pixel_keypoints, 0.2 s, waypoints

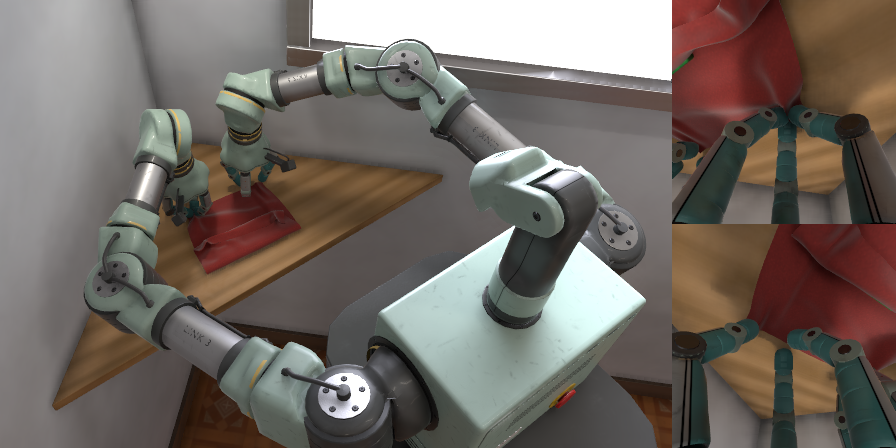R -175 -80 1266, -10 54 84, -83 42 -37, 23, tips 0 -34 146, 11 6 146, -11 6 146. L -271 -31 1246, 2 48 88, -83 49 -25, 0, tips 0 14 146, 4 -1 148, -6 0 149. Base. Camera 1858, 4 -61 -79

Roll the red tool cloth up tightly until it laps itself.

R409379500421431501400445499t500495500i499500500m500500500 L346424500352481499367469501t500487493i479511485m523510484
